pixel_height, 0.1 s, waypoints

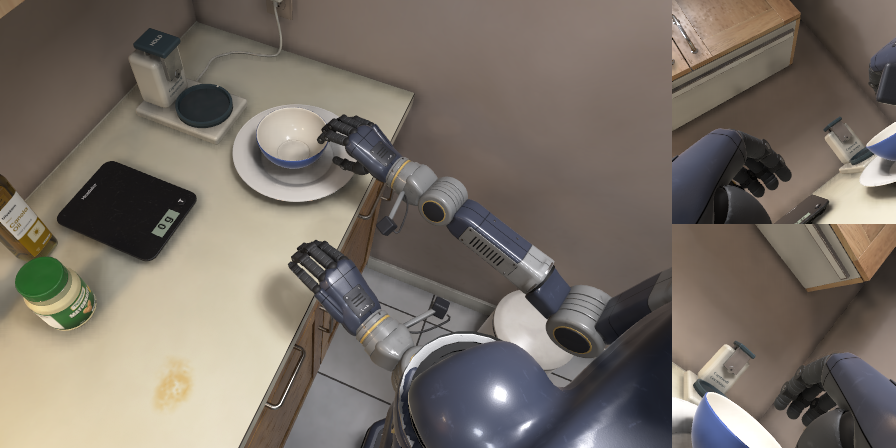R 25 726 629, -61 58 54, -50 -81 32, 38, tips 15 21 124, 21 73 125, 4 73 125, -13 73 121, -27 76 109. L 3 731 383, -55 57 61, 38 82 -43, 50, tips 15 -14 124, 21 -79 125, 3 -80 125, -13 -80 122, -28 -82 109. Camera 837, 4 84 54, 100 -5 0

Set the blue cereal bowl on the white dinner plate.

R366151160501500499522t500489500i500511500m499511500r500512500l500511500 L317265107500500500501t500500500i500500500m500500500r500500500l500500500
